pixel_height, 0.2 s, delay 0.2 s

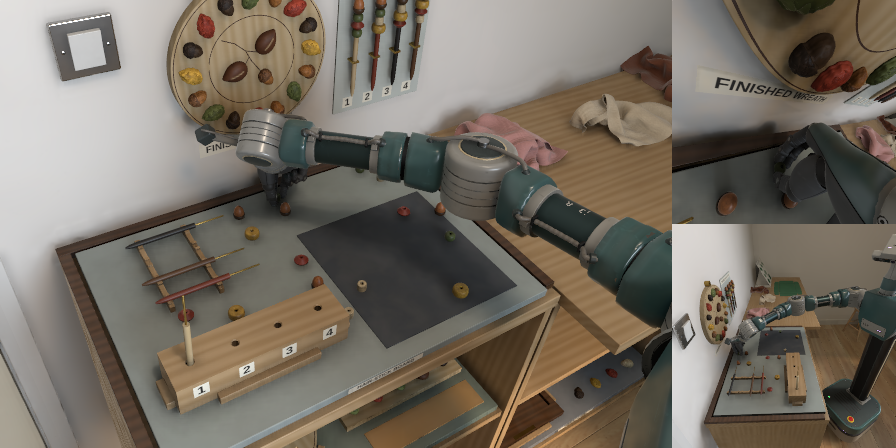R -70 754 910, 0 100 0, 24 0 97, 11, tips 14 34 124, 24 59 125, 6 60 125, -10 40 62, -21 40 56. Base. Camera 785, 3 67 74, 100 -5 0

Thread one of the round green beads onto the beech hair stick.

R275192035500500500489t502510497i499494498m500495498r500501495l500501497 B500500500
